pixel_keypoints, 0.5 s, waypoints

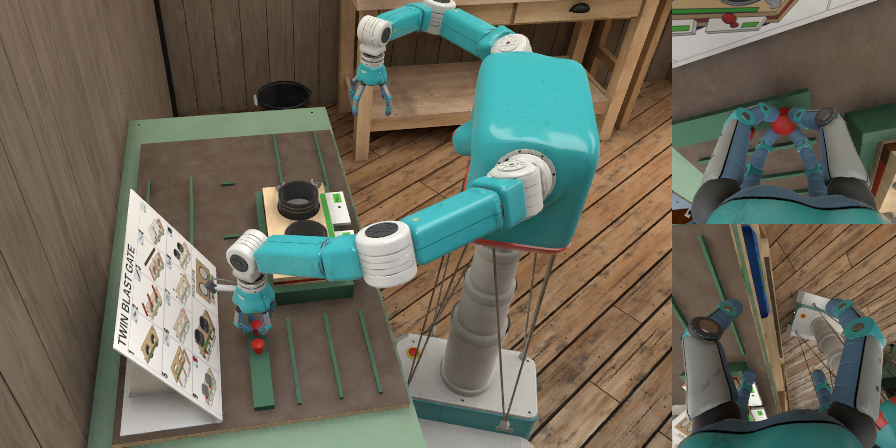R 95 -337 1792, -2 74 67, 75 45 -48, 111, tips 0 -62 123, 62 0 123, 0 62 123, -62 0 123. L -171 215 1375, -2 75 66, -64 -52 57, 19, tips 0 15 122, 16 0 123, 0 -17 123, -16 0 122. Base. Camera 1135, 2 -75 -67

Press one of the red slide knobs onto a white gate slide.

R535261500514306501552333499t500499500i500500500m500500500r499500501 L416572486417626484423636490t500474482i465500473m500535473r534500474 B500500500
